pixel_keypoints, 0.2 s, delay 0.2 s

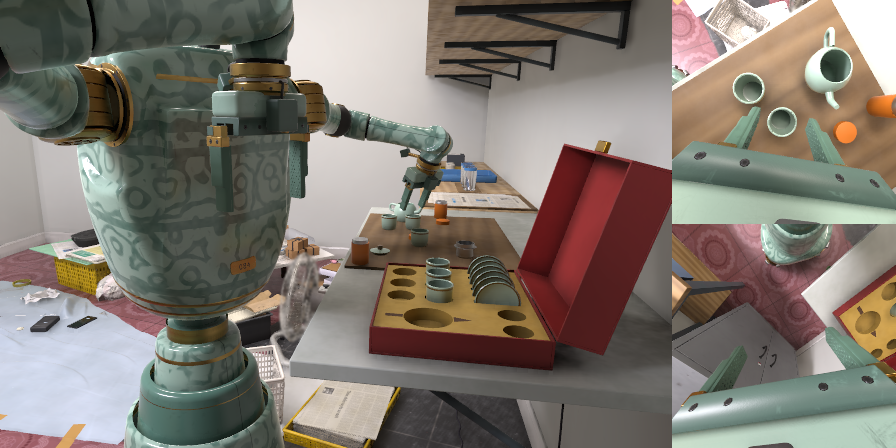R -89 -36 599, -1 97 23, 63 -17 76, 110. L 232 -59 1470, -23 82 53, 82 -13 55, 64. Base. Camera 362, 1 -97 -23

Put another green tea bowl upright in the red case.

L588432504585480504565486504 B500500500
